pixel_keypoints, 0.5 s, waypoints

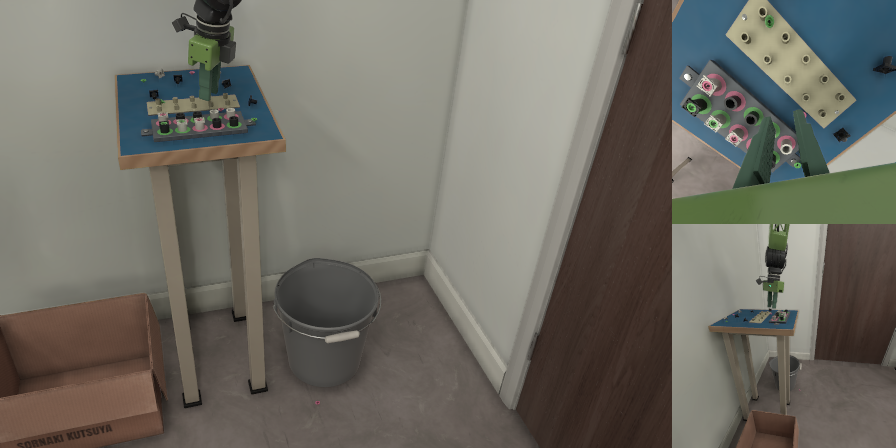R -264 -264 1314, -18 76 63, 27 -57 77, 25. Camera 1401, 4 -81 -58

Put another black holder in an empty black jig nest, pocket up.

R399211583380281589396271585
